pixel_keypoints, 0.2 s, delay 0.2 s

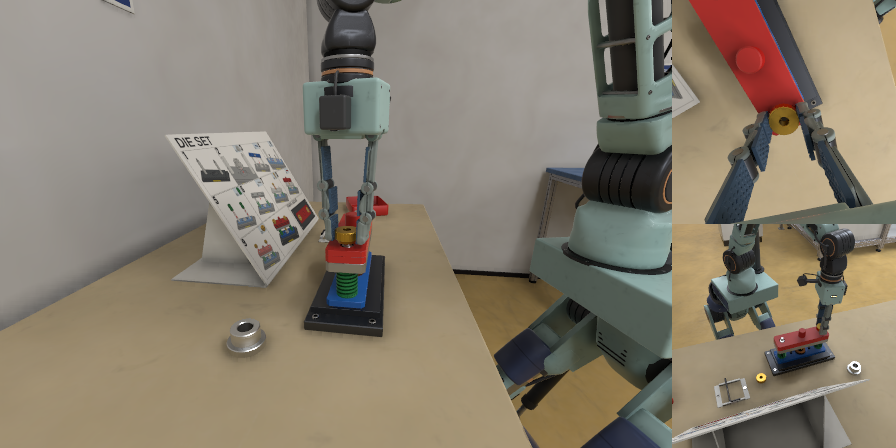R 15 2 421, 1 95 30, 93 10 -35, 32. Base. Camera 272, -1 -95 -30

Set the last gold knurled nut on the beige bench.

R510368499503501481517502518
